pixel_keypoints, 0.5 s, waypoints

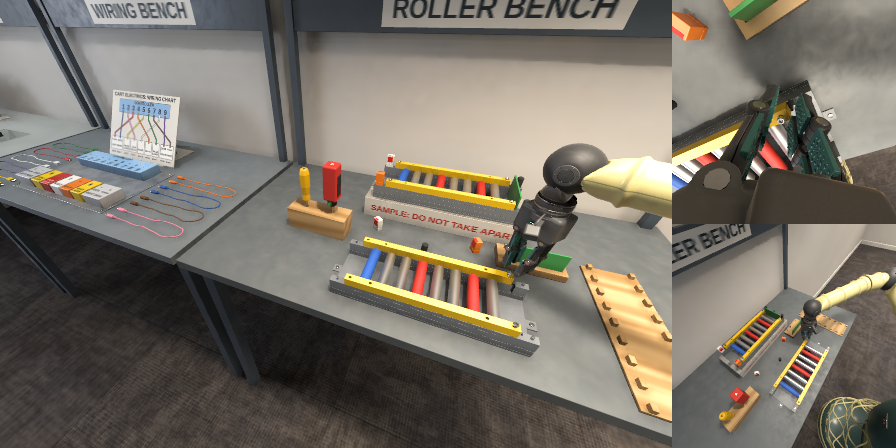R 416 87 619, 0 79 61, 40 56 -73, 22. Base. Camera 542, 0 -80 -61

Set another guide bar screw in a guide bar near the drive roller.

R722449622693504606704519607 B500500500
